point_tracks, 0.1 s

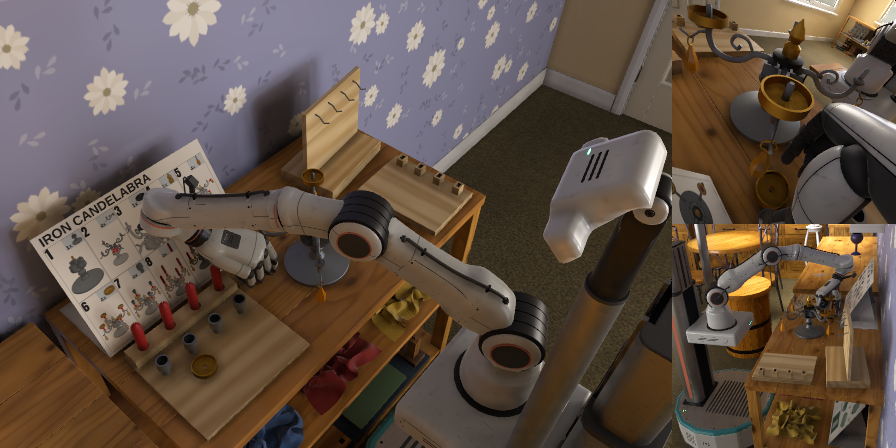R -199 102 1445, 3 51 86, 99 10 -9, 44, tips 22 21 177, 22 111 178, 9 62 106, -14 57 94, -31 56 85. Base. Camera 1154, 1 -69 -72
0: (241.7, 241.8, 1.341)
1: (236.5, 265.0, 1.447)
2: (263.2, 267.9, 1.442)
3: (0.022, 0.021, 0.177)
4: (0.022, 0.111, 0.178)
5: (0.009, 0.062, 0.106)
6: (-0.014, 0.057, 0.094)
7: (-0.031, 0.056, 0.085)
base: (0.000, 0.000, 0.000)

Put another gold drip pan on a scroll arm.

0: (242.3, 246.5, 1.352)
1: (237.1, 269.1, 1.458)
2: (263.4, 272.0, 1.453)
3: (0.022, 0.022, 0.177)
5: (0.009, 0.062, 0.105)
7: (-0.030, 0.056, 0.085)
